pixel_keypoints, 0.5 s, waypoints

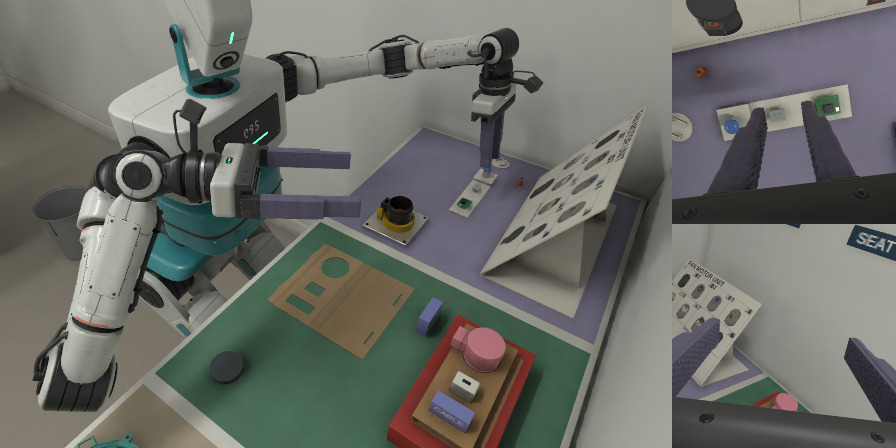R 13 -57 602, 100 2 9, 6 52 -85, 128. L 366 -157 1075, 13 79 60, -62 54 -58, 36. Base. Camera 1531, 1 -74 -68

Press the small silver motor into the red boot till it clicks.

R418430500 L652329568649400570657382566 B500500500
